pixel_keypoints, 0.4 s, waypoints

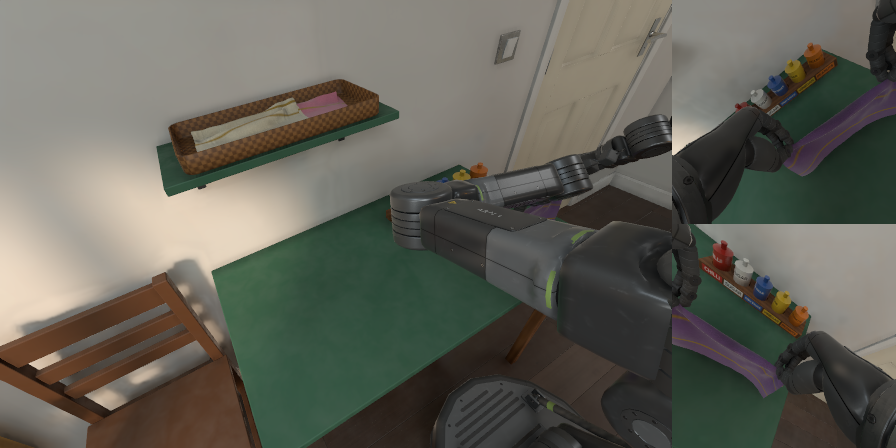R 601 -82 824, 3 78 63, -52 -53 67, 0, tips 18 49 121, 24 59 126, 6 50 123, -10 43 56, -22 42 51. L 430 -11 769, 17 72 68, 39 58 -71, 0, tips 18 -47 121, 24 -58 126, 6 -51 123, -10 -43 56, -22 -42 51. Base. Camera 1416, -10 -75 -66

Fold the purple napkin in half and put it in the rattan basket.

R740364447721431454713426455t501519490i497484493m499492496r500500500l500500500 L676406440667471449660465450t501479489i497517493m499509495r500500500l501501501 B500500500
